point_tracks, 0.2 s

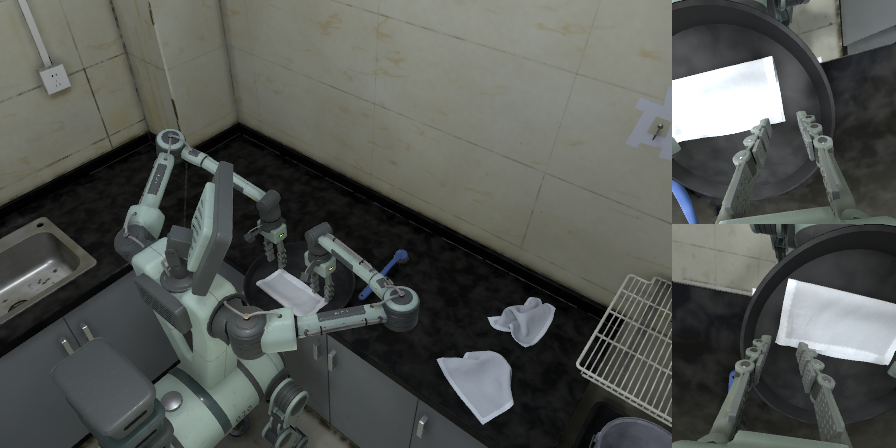R -44 208 1620, 2 73 68, -74 -45 50, 40. L -195 115 1723, 2 74 67, -74 -45 51, 40. Camera 2027, -1 -74 -68
0: (319.4, 264.1, 1.538)
1: (328.0, 295.8, 1.605)
2: (313.8, 285.6, 1.635)
10: (271.7, 231.6, 1.642)
11: (269.0, 253.9, 1.738)
12: (281.6, 262.8, 1.708)

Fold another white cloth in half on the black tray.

0: (320.1, 258.4, 1.518)
1: (328.8, 290.7, 1.584)
2: (314.4, 280.6, 1.614)
10: (270.1, 224.7, 1.626)
11: (267.4, 247.5, 1.722)
12: (280.0, 256.4, 1.692)
